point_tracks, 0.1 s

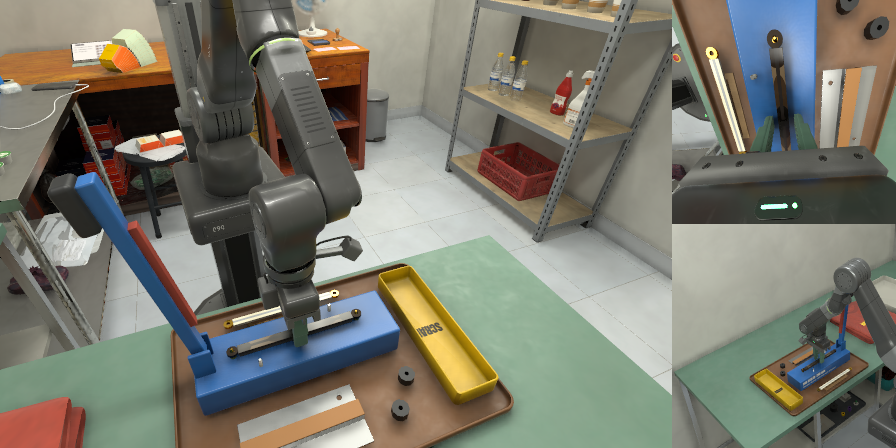R -61 164 603, 1 80 60, 35 56 -75, 29. Base. Camera 573, -1 -80 -59
0: (290.0, 272.0, 0.531)
1: (291.8, 316.3, 0.621)
2: (300.5, 340.1, 0.585)
base: (0.000, 0.000, 0.000)

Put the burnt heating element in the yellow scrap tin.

0: (290.4, 272.2, 0.532)
1: (293.6, 320.6, 0.615)
2: (299.1, 335.5, 0.592)
